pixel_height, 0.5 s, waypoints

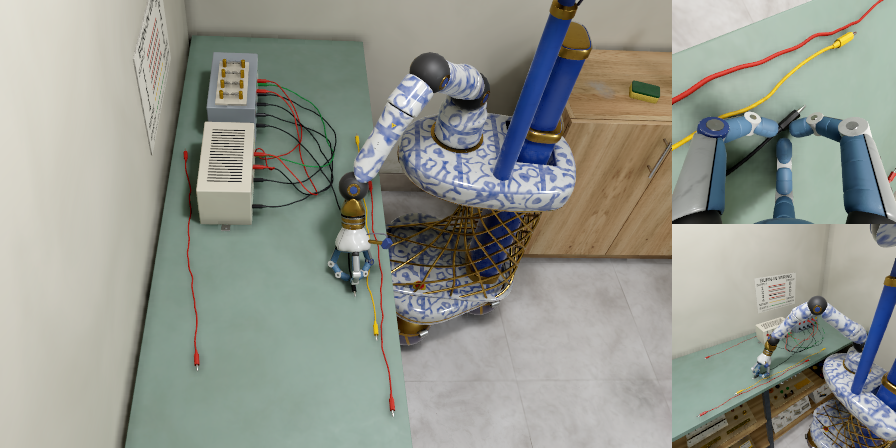R 146 1385 993, 6 85 -53, -81 -27 -52, 15, tips 0 -16 132, 13 8 132, -13 8 131. Base. Camera 1397, 6 76 65, 100 -7 0

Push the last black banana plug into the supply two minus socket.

R352283004500500500493t500504501i498499502m504497501 B500500500
